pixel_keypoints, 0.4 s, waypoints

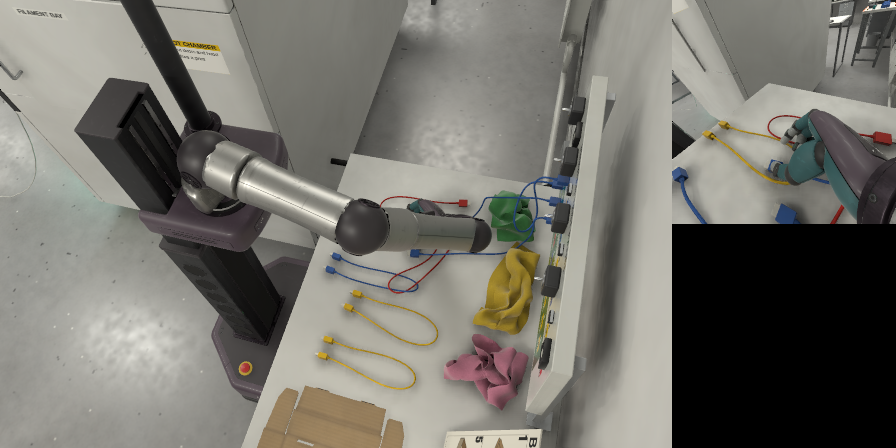R 173 3 1435, -60 39 70, 4 -86 51, 19, tips 15 23 125, 15 70 126, 7 44 74, -10 41 66, -22 39 60. Base. Camera 1276, -14 -50 -85

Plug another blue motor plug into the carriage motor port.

R600483502566519503567504500t500500500i499500500m500500500r500500499l500500500 B500500500
